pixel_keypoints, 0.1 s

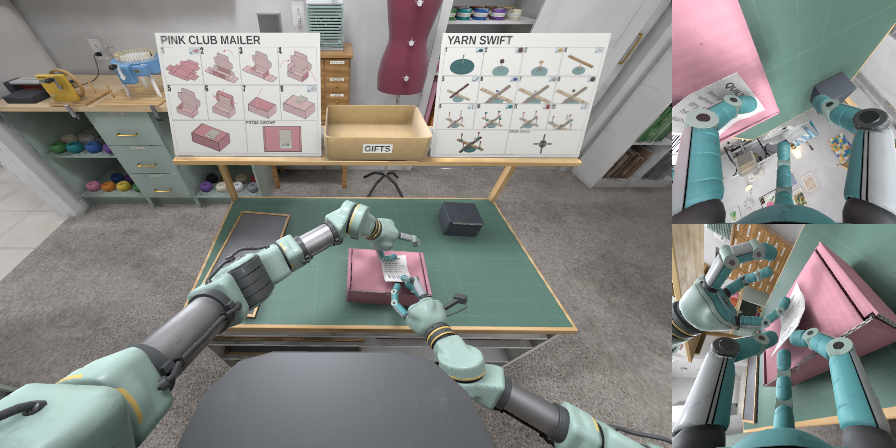R 184 164 674, -24 -48 84, -1 87 49, 17, tips 0 -17 146, 15 8 145, -14 8 146. L 197 61 760, 66 31 69, -24 -78 58, 72, tips 0 45 147, 37 -22 146, -39 -23 147. Base. Head 0 46. Camera 705, 0 -69 -72

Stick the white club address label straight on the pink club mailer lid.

R619658449590590453587609460t500498501i501501501m498501501 L541514505555509509569552500t500500500i516495501m499500500 B500500500 E500500
